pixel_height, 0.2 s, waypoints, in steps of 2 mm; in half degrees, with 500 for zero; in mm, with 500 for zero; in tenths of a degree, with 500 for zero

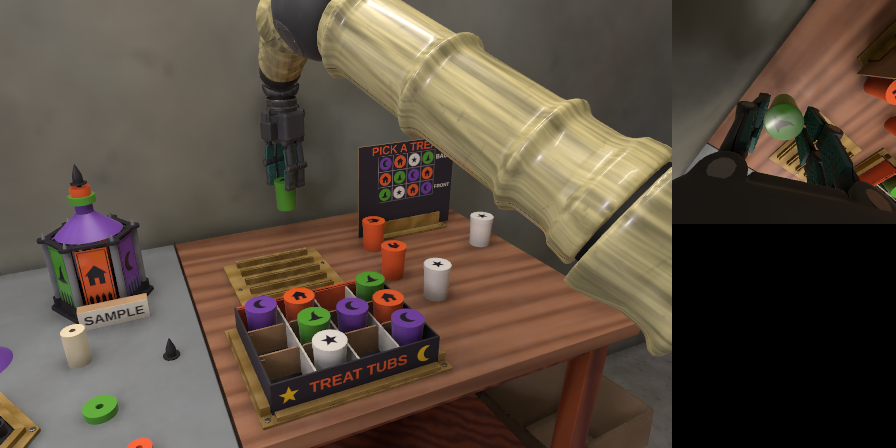R -115 360 1076, 0 100 0, 74 0 -67, 46. Base. Camera 1302, -1 40 92, 100 1 0

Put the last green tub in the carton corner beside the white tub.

R284174478500481500496 B500500500
